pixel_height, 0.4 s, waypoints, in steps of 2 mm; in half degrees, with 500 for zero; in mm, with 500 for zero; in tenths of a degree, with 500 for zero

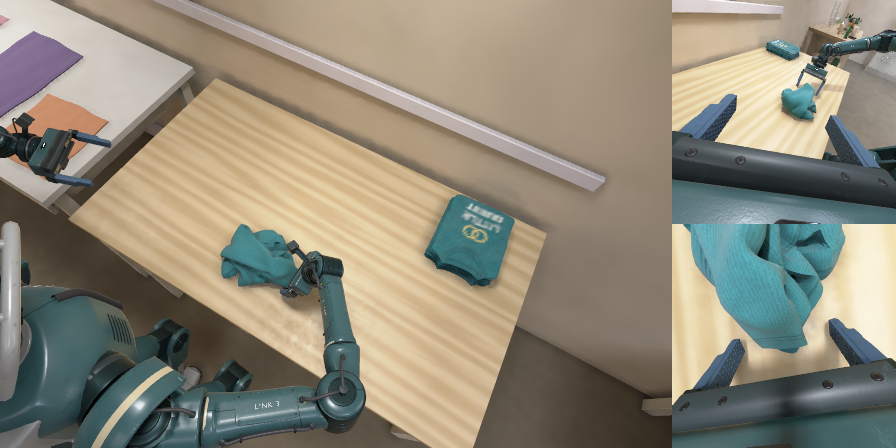R -82 1017 365, -43 87 24, 48 0 88, 105. L -560 767 560, 96 25 -8, -8 0 -100, 110. Base. Camera 1844, 3 89 46, 100 -3 0

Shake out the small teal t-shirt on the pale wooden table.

R292274413500500501479 L095162538
